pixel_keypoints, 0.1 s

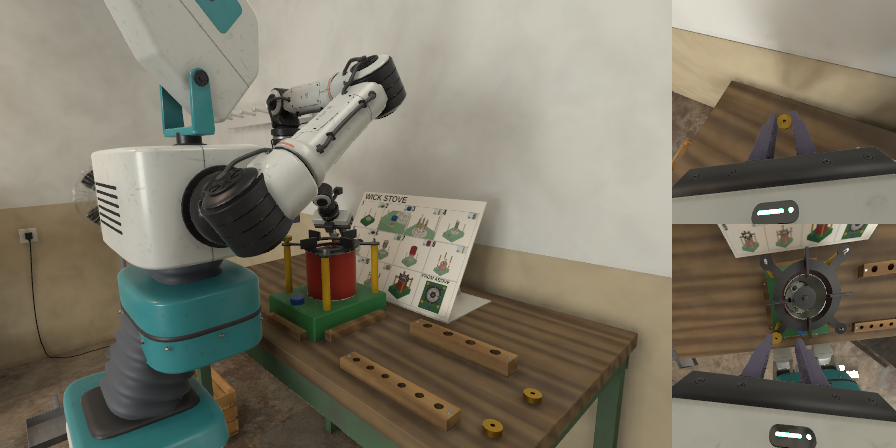R -107 -19 932, 3 98 19, 42 16 -90, 42. L 25 75 1424, 26 64 72, 93 4 -37, 26. Base. Camera 398, -3 -98 -18

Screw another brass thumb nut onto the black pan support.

R464407465463483467472489465 L492491463505524467499524461 B500500500
